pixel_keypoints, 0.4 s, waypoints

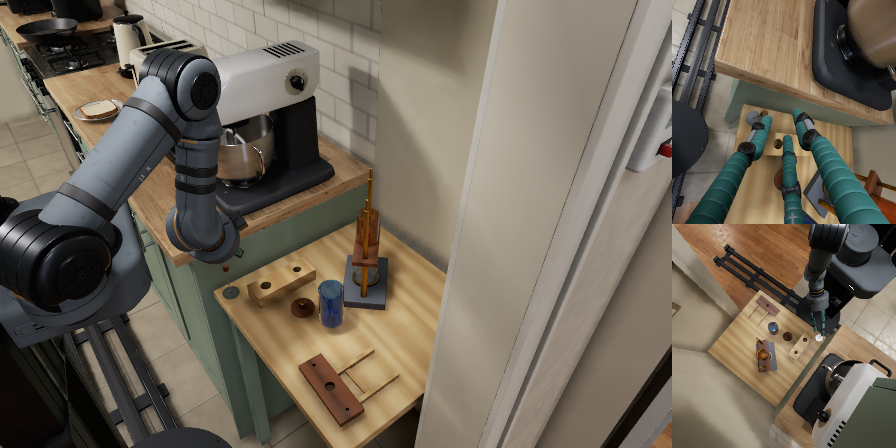R -247 56 1085, -3 17 98, -7 -98 17, 39. Base. Camera 890, -1 -78 -62

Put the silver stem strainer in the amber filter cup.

R379537522388564519385528518 B500500500
